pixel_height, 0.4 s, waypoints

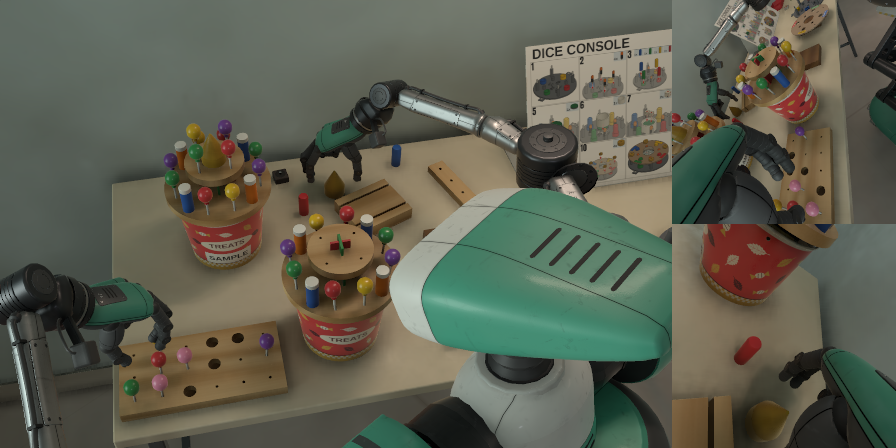R -8 1078 1138, 1 100 -1, -100 1 6, 77, tips 15 1 125, 24 93 126, 6 93 125, -10 40 66, -21 39 59. L -267 880 590, 0 100 0, -75 0 -66, 32, tips 15 -23 124, 24 -71 125, 6 -71 125, -10 -40 66, -22 -39 59. Base. Camera 1126, 0 73 68, 100 0 0

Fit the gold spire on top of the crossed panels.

R334185018501500499483t500509500i500494500m500490500r500500500l500500500 L140348246500500500499t500500500i500501500m500500500r500500500l500500500
